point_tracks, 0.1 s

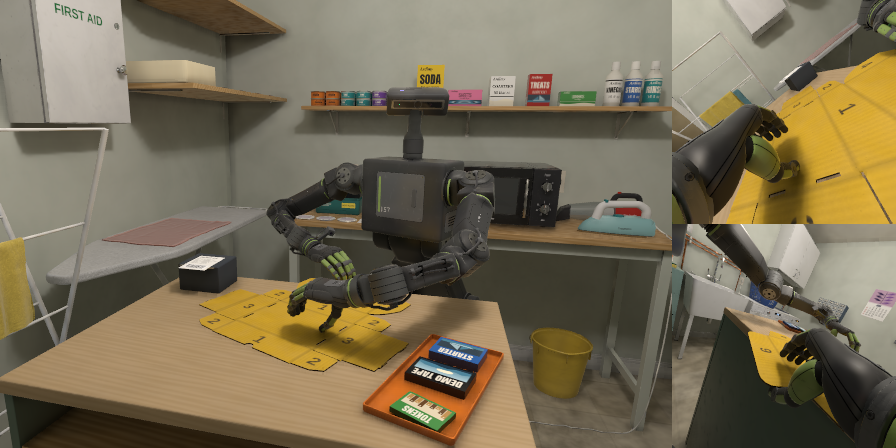R 31 159 1315, 52 83 -20, 35 -42 -84, 51, tips 15 14 124, 21 80 126, 4 80 125, -13 81 121, -28 83 109. L -52 205 988, -40 79 46, 76 57 -32, 49, tips 16 -16 124, 21 -80 125, 4 -80 125, -12 -81 122, -27 -83 109. Base. Camera 445, 1 -98 -21
0: (324.8, 242.9, 1.340)
1: (341.4, 281.4, 1.345)
2: (350.4, 273.6, 1.286)
3: (0.015, 0.014, 0.124)
4: (0.021, 0.080, 0.126)
5: (0.004, 0.080, 0.125)
6: (-0.013, 0.081, 0.121)
7: (-0.028, 0.083, 0.109)
10: (333.3, 276.4, 0.933)
11: (323.2, 326.8, 0.977)
12: (299.9, 306.8, 0.999)
13: (0.016, -0.016, 0.124)
14: (0.021, -0.080, 0.125)
15: (0.004, -0.080, 0.125)
16: (-0.012, -0.081, 0.122)
17: (-0.027, -0.083, 0.109)
base: (0.000, 0.000, 0.000)

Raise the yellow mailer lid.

0: (322.8, 236.1, 1.328)
1: (341.9, 273.8, 1.334)
2: (348.2, 266.4, 1.270)
10: (333.2, 281.6, 0.936)
11: (324.9, 333.1, 0.980)
12: (297.8, 309.5, 1.005)
13: (0.012, -0.004, 0.124)
